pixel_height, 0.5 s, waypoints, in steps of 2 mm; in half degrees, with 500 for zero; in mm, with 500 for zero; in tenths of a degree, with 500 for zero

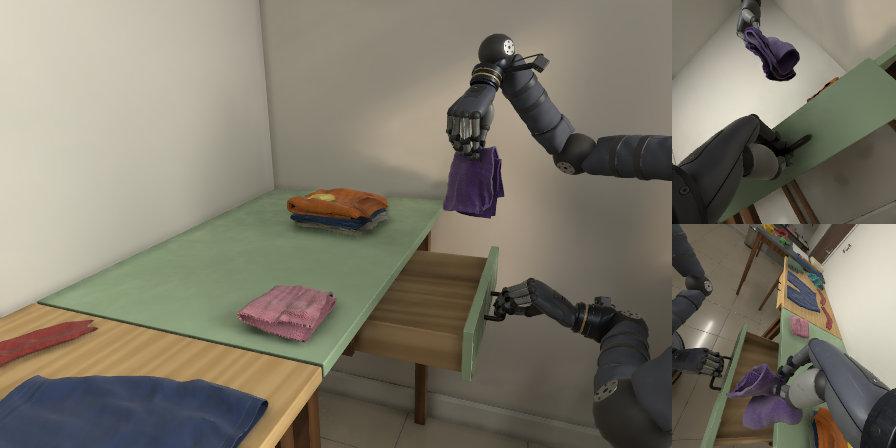R 279 181 991, 0 100 0, -67 0 -74, 3, tips 15 35 125, 21 53 126, 9 54 127, -13 48 122, -27 49 109. L 320 486 894, -80 47 36, 43 88 -20, 0, tips 15 -44 123, 20 -52 125, 4 -47 123, -13 -48 121, -28 -57 109. Base. Camera 1201, -1 31 95, 100 4 0

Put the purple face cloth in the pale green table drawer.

R475151511500500500497t506544476i498474487m496485492r500499500l500500500 L519309358501499500500t505465480i498522489m501507496r501506497l502506499 B500500500
